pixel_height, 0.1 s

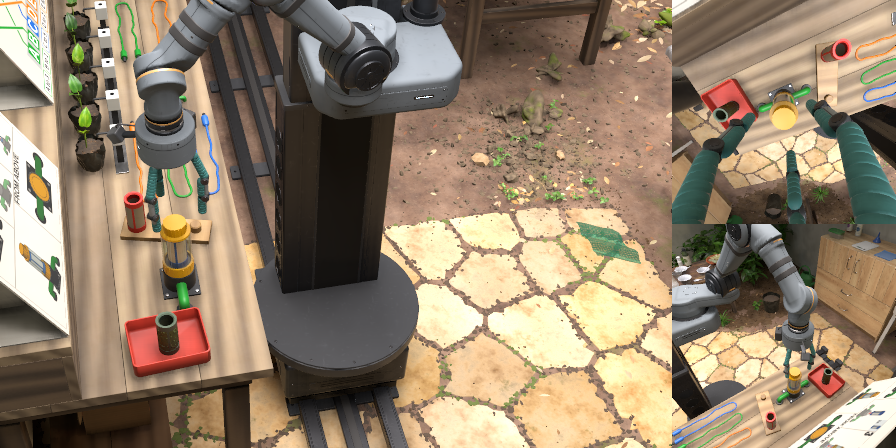R -237 1290 1312, 0 100 0, -55 0 84, 89. Base. Camera 1494, 3 71 71, 100 -5 0

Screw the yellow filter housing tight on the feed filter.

R170193240500487500501 B500500500
